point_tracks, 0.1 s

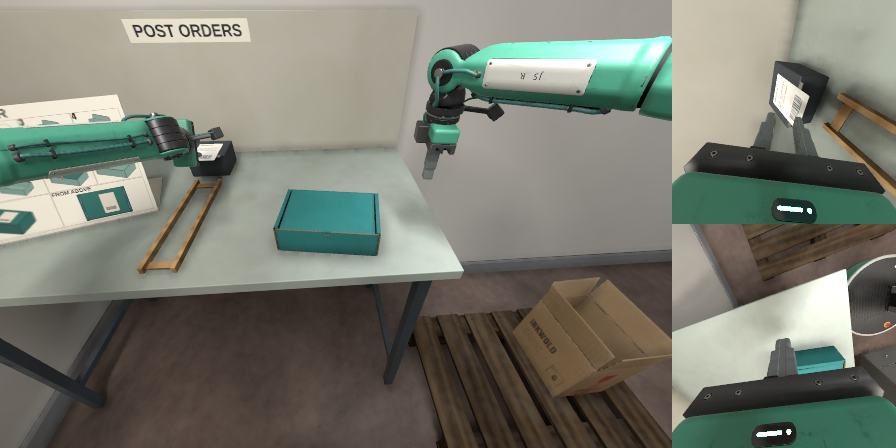R 209 -116 609, 0 75 66, -7 66 -75, 0. L -397 -217 759, -19 -18 96, 5 98 20, 28. Base. Head 1 41. Camera 465, 0 -75 -66
0: (440.6, 118.8, 0.530)
1: (426.2, 169.8, 0.616)
2: (427.8, 174.3, 0.601)
10: (179.4, 141.9, 0.643)
11: (196.2, 155.2, 0.763)
12: (193.6, 137.8, 0.754)
base: (0.000, 0.000, 0.000)
head: (0.020, 0.717)

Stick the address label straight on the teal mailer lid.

0: (440.6, 118.8, 0.530)
1: (426.2, 169.8, 0.616)
2: (427.8, 174.4, 0.601)
10: (180.2, 145.9, 0.647)
11: (196.7, 157.9, 0.768)
12: (194.1, 140.7, 0.758)
